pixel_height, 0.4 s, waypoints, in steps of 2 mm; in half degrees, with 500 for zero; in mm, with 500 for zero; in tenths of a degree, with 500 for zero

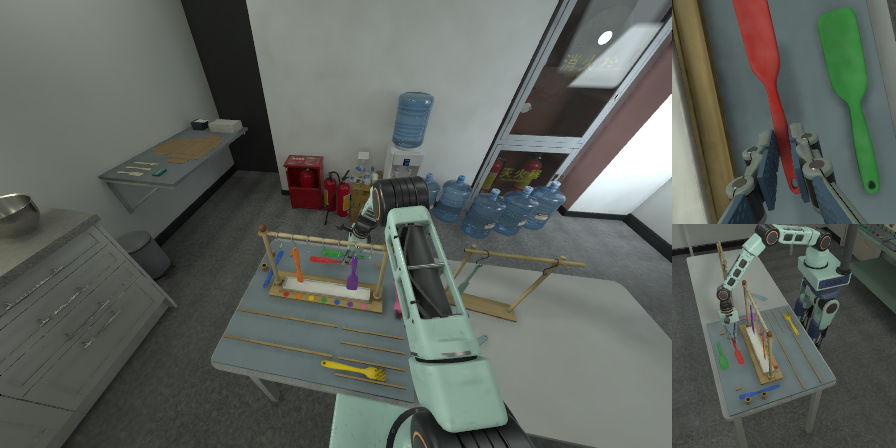R 44 768 612, -26 96 5, 12 -2 99, 13. Base. Camera 1598, 0 67 74, 100 0 0

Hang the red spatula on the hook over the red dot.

R346232496511504507497 B500500500
